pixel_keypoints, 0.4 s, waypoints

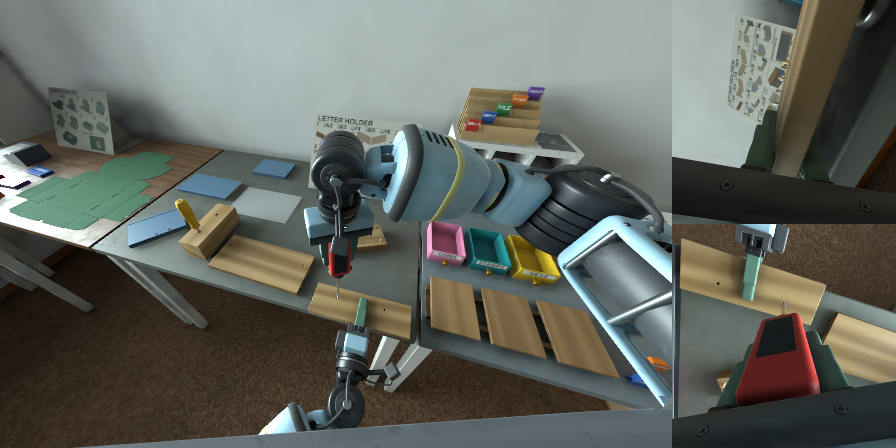R 5 65 455, 0 71 70, -97 17 -17, 42. L 69 208 572, 25 -69 68, 1 71 71, 16. Base. Head -3 45. Camera 1345, 0 -71 -70

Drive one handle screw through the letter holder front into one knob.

R502470472514536475489543478 L517696500525623490526617510 B500500500
